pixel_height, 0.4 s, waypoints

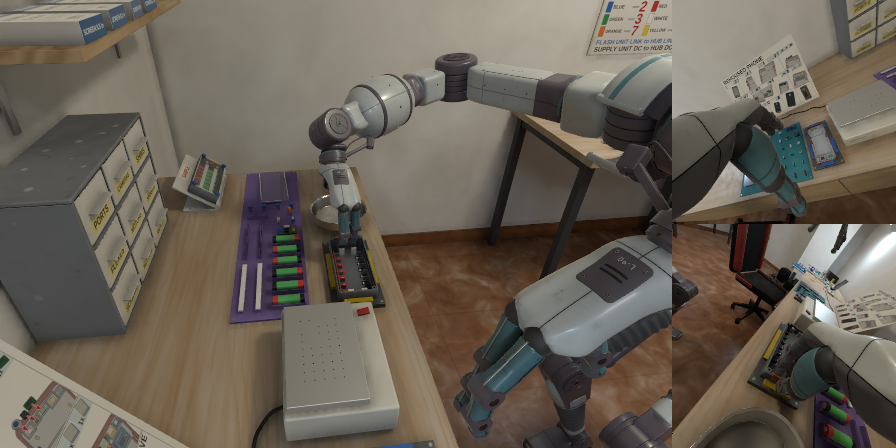R 25 577 808, 0 100 -6, 14 -6 -99, 1, tips 21 47 154, 34 69 155, 9 69 154. L 193 351 245, 0 100 0, 95 0 31, 119, tips 22 14 152, 30 -130 154, 6 -130 154. Base. Camera 621, 0 56 83, 100 0 0

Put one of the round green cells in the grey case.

R345233046498501500520t500490499i500510500m500511500 L535382271 B500500500
